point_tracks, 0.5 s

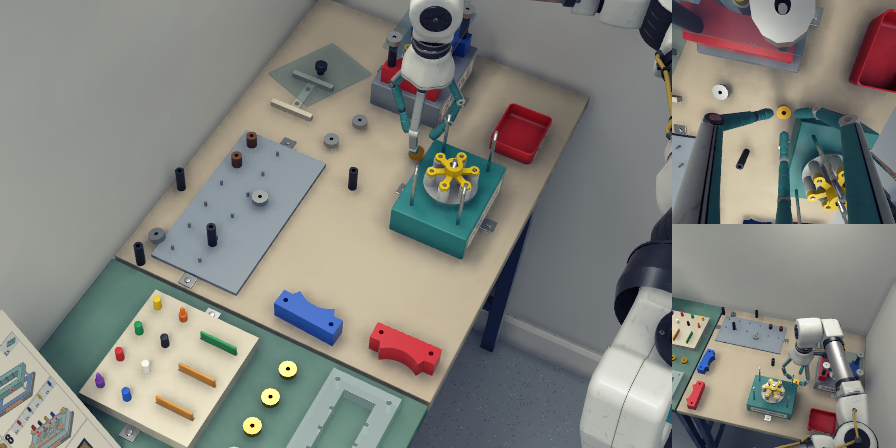R 138 -147 1868, -3 61 79, 69 59 -42, 37, tips 0 -25 199, 21 13 200, -22 13 200. Base. Camera 1439, 4 -60 -80
0: (424.8, 84.1, 1.772)
1: (405.5, 125.4, 1.880)
2: (430.2, 144.5, 1.856)
3: (0.000, -0.025, 0.199)
4: (0.021, 0.013, 0.200)
5: (-0.022, 0.013, 0.200)
base: (0.000, 0.000, 0.000)

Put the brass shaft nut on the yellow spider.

0: (423.5, 93.2, 1.789)
1: (404.6, 133.7, 1.896)
2: (428.9, 152.6, 1.873)
4: (0.021, 0.012, 0.199)
5: (-0.021, 0.012, 0.199)
